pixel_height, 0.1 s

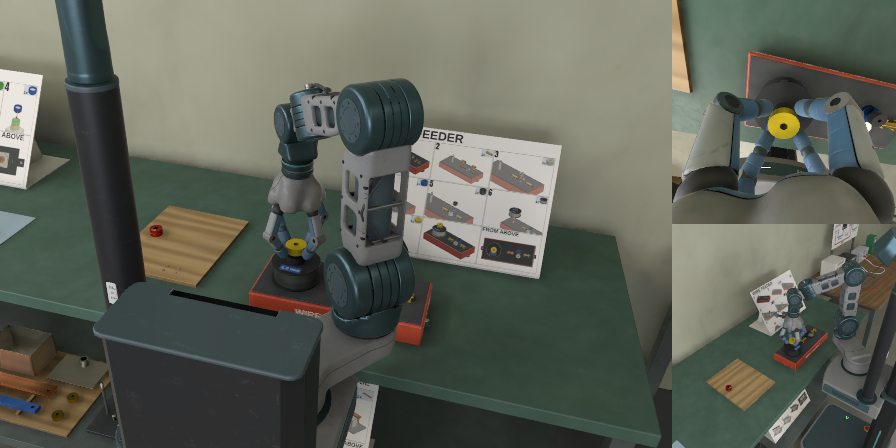R -48 685 1049, 0 100 0, 67 0 -74, 46, tips 0 -33 157, 33 0 157, 0 33 157, -33 0 157. Base. Camera 816, 2 52 86, 100 -5 0

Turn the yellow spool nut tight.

R295243131500478500503t500498501i501500500m500502500r500500500 B500500500
